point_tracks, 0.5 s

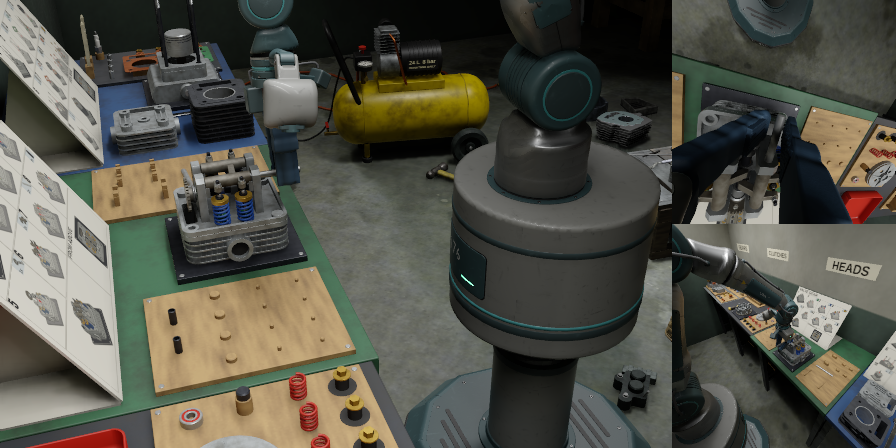R -71 -70 1164, 10 95 31, 26 28 -92, 19. Base. Camera 635, -4 -86 -51
0: (276.5, 92.6, 1.127)
1: (283.7, 171.9, 1.182)
2: (289.1, 177.8, 1.146)
base: (0.000, 0.000, 0.000)

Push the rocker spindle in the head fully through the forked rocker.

0: (304.4, 85.9, 1.145)
1: (310.2, 164.2, 1.200)
2: (316.4, 169.8, 1.165)
